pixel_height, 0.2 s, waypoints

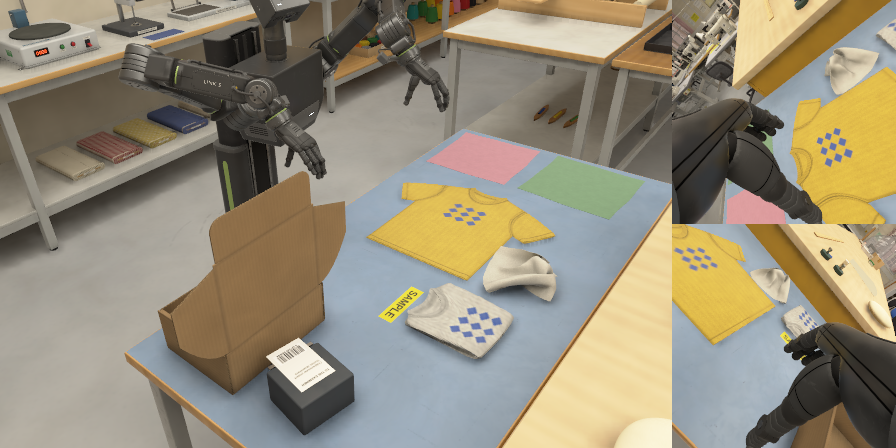R -101 655 1258, 0 100 0, 87 0 -49, 81, tips 13 -10 103, 18 89 104, 3 90 105, -11 90 102, -24 88 86. L 205 581 1443, 0 100 0, -87 0 49, 81, tips 13 10 103, 18 -89 104, 3 -90 105, -11 -90 102, -24 -88 86. Base. Camera 882, -2 55 84, 100 4 0

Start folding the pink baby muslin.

R304167227500500500500 L423104301500500500500 B509562484
